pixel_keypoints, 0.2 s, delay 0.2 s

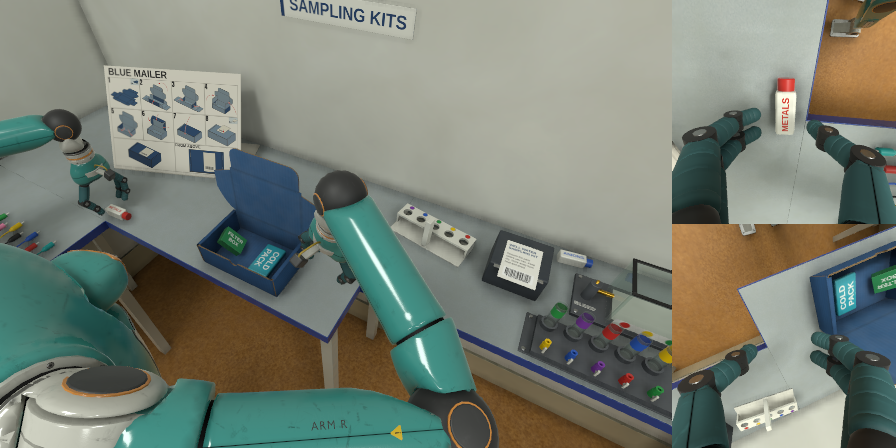R -16 76 711, -9 48 87, -68 -67 30, 59, tips 0 -39 145, 12 38 147, -12 37 146. L -608 -59 1002, 2 69 73, -46 65 -60, 50, tips 0 34 145, 12 -33 147, -12 -33 147. Base. Camera 724, -1 -69 -72

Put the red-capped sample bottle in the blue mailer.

R496515500506582499476536501t500500500i500500500m500500500 L254415502266478504285457499t500498500i500502500m500502500 B500500500
